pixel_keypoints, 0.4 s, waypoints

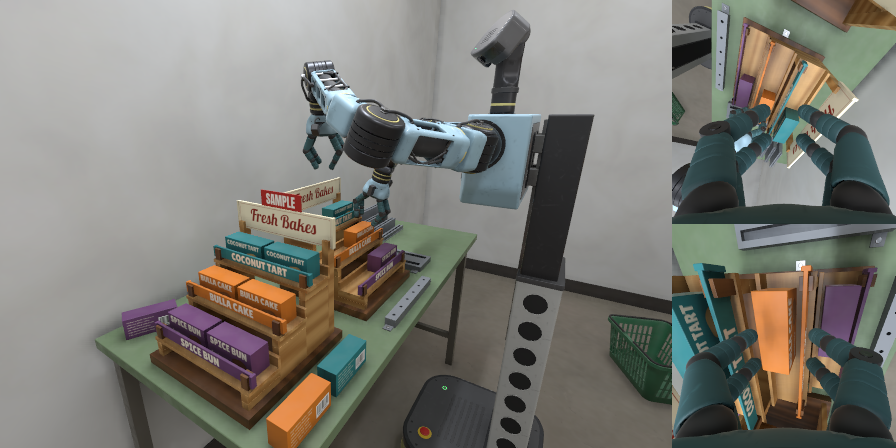R 109 -24 1138, -25 86 44, 79 44 -43, 52, tips 18 -35 131, 19 33 131, -19 34 131, -19 -35 131. L -30 -171 931, 5 85 53, -98 -6 18, 28, tips 19 22 131, 19 -22 131, -19 -22 131, -19 22 131. Base. Camera 532, 0 -95 -31

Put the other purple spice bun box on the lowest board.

R552405552533448547552460537t500500500i500502500m500500500r500500500 L485341501482406500496407501t500500500i500500500m500501500r500500500 B500500500
